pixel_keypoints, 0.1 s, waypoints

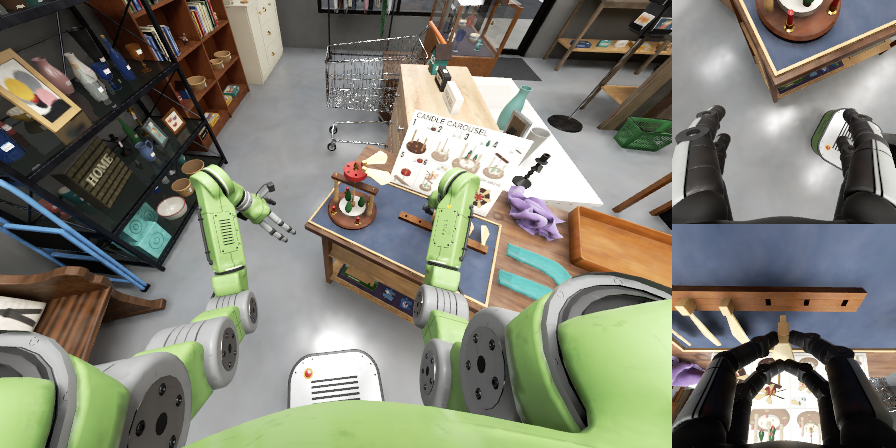R 365 -52 809, 22 17 96, -89 -38 27, 7, tips 18 -11 147, 18 11 147, -18 6 145, -18 -5 145. L -193 -13 749, 40 32 86, 56 66 -50, 126, tips 18 74 147, 18 -74 147, -18 -74 147, -18 74 147. Base. Camera 735, 0 -57 -82

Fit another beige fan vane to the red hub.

R602444469595462477591460473t500512495i500483492m500487494r500512494 L416472501451515501433472501 B500499500
